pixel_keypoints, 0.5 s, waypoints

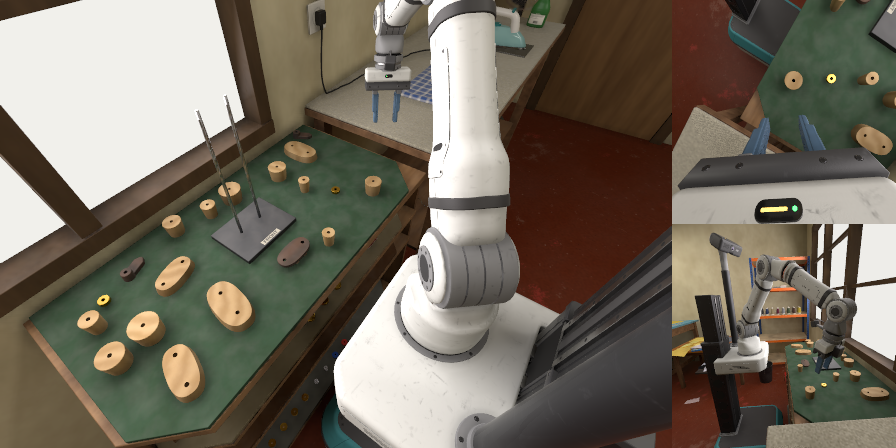R 133 -289 882, 2 83 55, -100 2 1, 41. Base. Camera 1443, -2 -66 -75

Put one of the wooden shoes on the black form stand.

R527277603525347571507337599 B500500500
